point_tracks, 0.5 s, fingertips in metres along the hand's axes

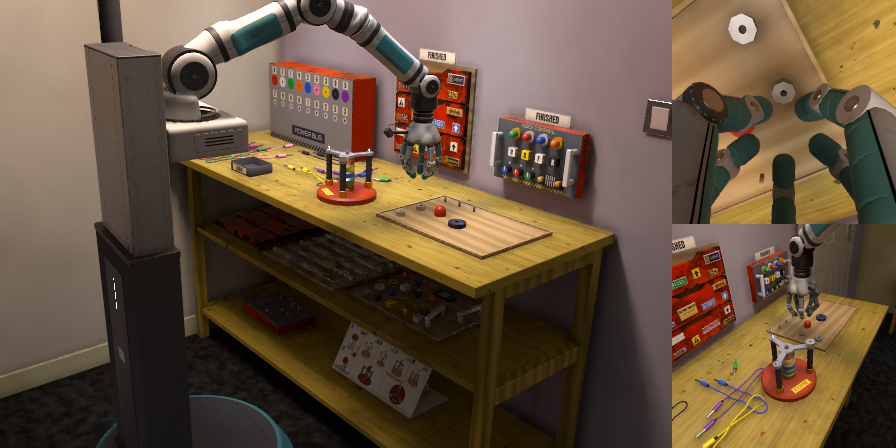R 242 -150 2089, -2 94 35, 72 -23 65, 38, tips 0 -27 146, 26 -9 147, 16 22 147, -16 22 147, -26 -8 147. Base. Camera 704, 1 -94 -35
0: (421.2, 130.3, 2.048)
1: (412.1, 172.8, 2.071)
2: (425.1, 169.3, 2.108)
3 thumb: (0.000, -0.027, 0.146)
4 index: (0.026, -0.009, 0.147)
5 middle: (0.016, 0.022, 0.147)
6 ring: (-0.016, 0.022, 0.147)
7 little: (-0.026, -0.008, 0.147)
base: (0.000, 0.000, 0.000)

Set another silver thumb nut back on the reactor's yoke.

0: (422.5, 148.6, 2.065)
1: (417.8, 191.4, 2.080)
2: (422.9, 186.0, 2.131)
4 index: (0.026, -0.009, 0.146)
7 little: (-0.026, -0.009, 0.147)
